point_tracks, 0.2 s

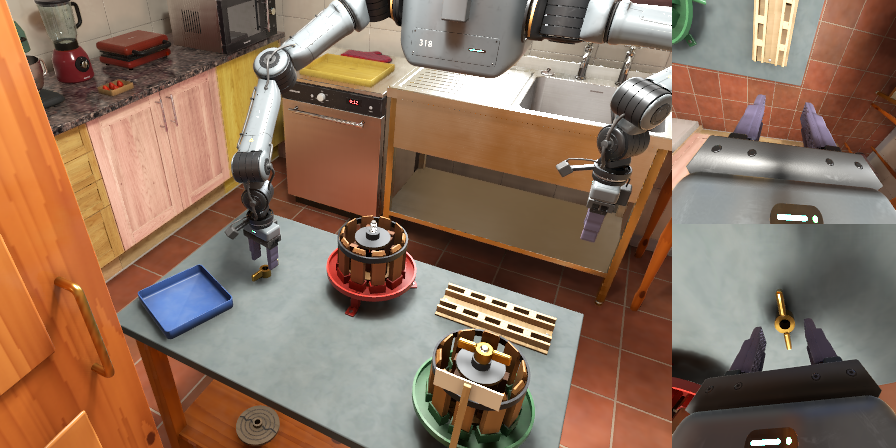R -197 97 1380, 0 82 57, -78 -36 52, 55. L 551 9 1081, 0 82 58, 48 -51 72, 51. Base. Camera 1731, 0 -82 -58
0: (259.9, 222.5, 1.311)
1: (273.2, 263.6, 1.361)
2: (254.2, 252.9, 1.399)
10: (607.3, 178.9, 1.012)
11: (591.4, 218.8, 1.107)
12: (587.8, 235.6, 1.056)
base: (0.000, 0.000, 0.000)

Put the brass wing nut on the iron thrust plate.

0: (260.1, 228.1, 1.322)
1: (273.3, 268.7, 1.371)
2: (254.4, 257.9, 1.410)
10: (607.3, 178.9, 1.012)
11: (591.4, 218.6, 1.107)
12: (587.7, 235.5, 1.056)
